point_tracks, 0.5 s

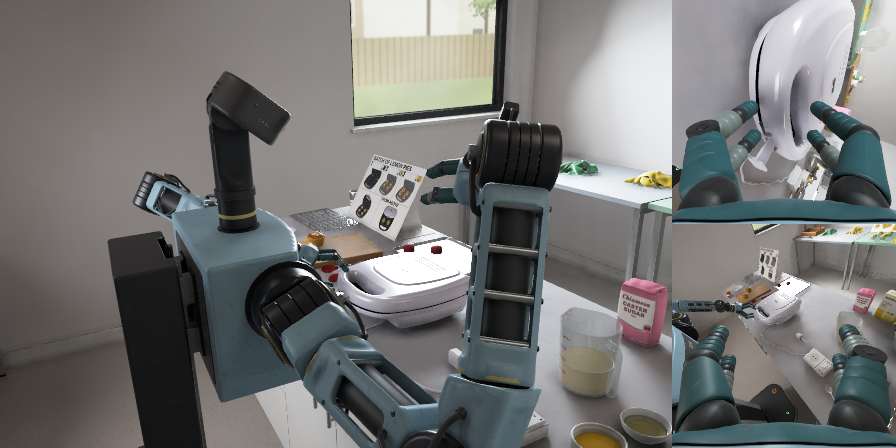R 192 -38 720, 10 11 99, 97 22 -12, 112, tips 19 -66 131, 19 66 131, -19 66 131, -19 -66 131. L 1 146 1483, 83 49 26, 54 -82 -17, 54, tips 19 35 131, 19 -35 131, -19 -35 131, -19 35 131. Base. Camera 700, -5 -95 -30
0: (494.7, 177.2, 0.602)
1: (429.2, 184.5, 0.729)
2: (526.8, 205.3, 0.712)
3: (0.019, -0.066, 0.131)
4: (0.019, 0.066, 0.131)
5: (-0.019, 0.066, 0.131)
6: (-0.019, -0.066, 0.131)
10: (298.8, 255.0, 1.452)
11: (342.6, 265.0, 1.476)
12: (328.3, 286.3, 1.489)
13: (0.019, 0.035, 0.131)
14: (0.019, -0.035, 0.131)
15: (-0.019, -0.035, 0.131)
16: (-0.019, 0.035, 0.131)
base: (0.000, 0.000, 0.000)

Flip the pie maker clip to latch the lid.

0: (494.6, 177.2, 0.602)
1: (429.1, 184.5, 0.729)
2: (526.8, 205.2, 0.712)
10: (305.4, 241.0, 1.411)
11: (348.1, 259.2, 1.432)
12: (329.6, 278.4, 1.446)
14: (0.019, -0.034, 0.131)
